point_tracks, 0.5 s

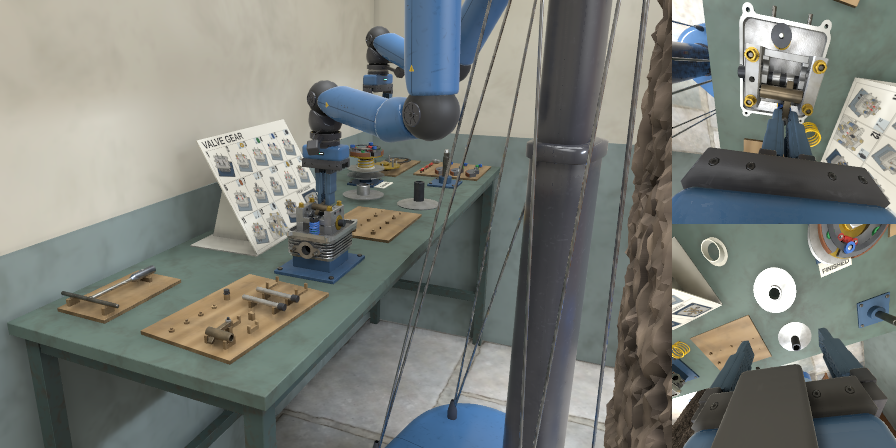R 128 -334 1810, 1 96 30, 60 -24 76, 94. L -22 -57 1329, 1 95 30, -89 -13 43, 9. Base. Camera 484, 0 -95 -30
0: (377.2, 74.3, 1.775)
1: (366.1, 116.4, 1.767)
2: (386.4, 112.7, 1.854)
10: (324.7, 145.0, 1.293)
11: (319.6, 197.1, 1.335)
12: (330.9, 198.5, 1.323)
base: (0.000, 0.000, 0.000)

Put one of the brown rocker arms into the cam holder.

0: (377.2, 74.2, 1.775)
1: (366.1, 116.3, 1.767)
2: (386.4, 112.6, 1.854)
10: (324.8, 146.5, 1.295)
11: (316.7, 198.2, 1.340)
12: (333.9, 200.4, 1.321)
